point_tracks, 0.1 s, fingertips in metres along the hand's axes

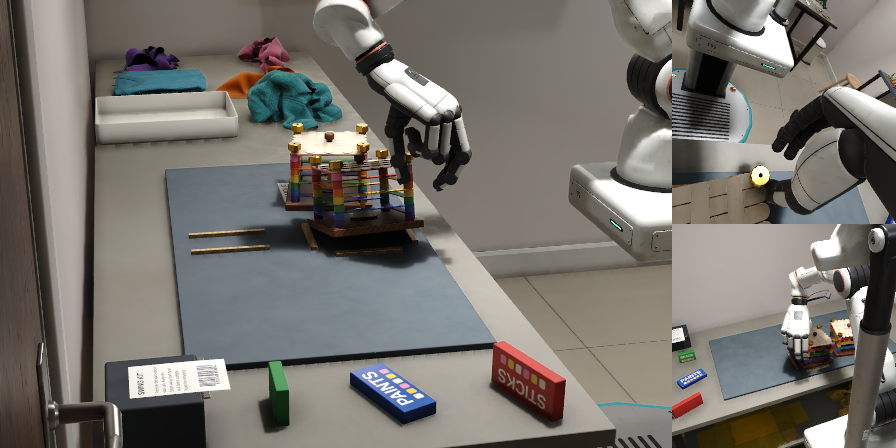R 144 -80 1812, 0 93 36, 95 12 -30, 40, tips 22 32 178, 33 93 179, 9 94 178, -14 57 94, -30 56 85. Base. Camera 711, 0 -93 -36
0: (426.3, 101.5, 1.769)
1: (406.0, 171.7, 1.821)
2: (442.0, 175.6, 1.803)
3 thumb: (0.022, 0.032, 0.178)
4 index: (0.033, 0.093, 0.179)
5 middle: (0.009, 0.094, 0.178)
6 ring: (-0.014, 0.057, 0.094)
7 little: (-0.030, 0.056, 0.085)
base: (0.000, 0.000, 0.000)

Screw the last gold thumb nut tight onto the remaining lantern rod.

0: (425.9, 99.4, 1.765)
1: (406.0, 170.0, 1.816)
2: (441.7, 173.6, 1.799)
3 thumb: (0.024, 0.033, 0.179)
5 middle: (0.009, 0.093, 0.178)
6 ring: (-0.014, 0.057, 0.093)
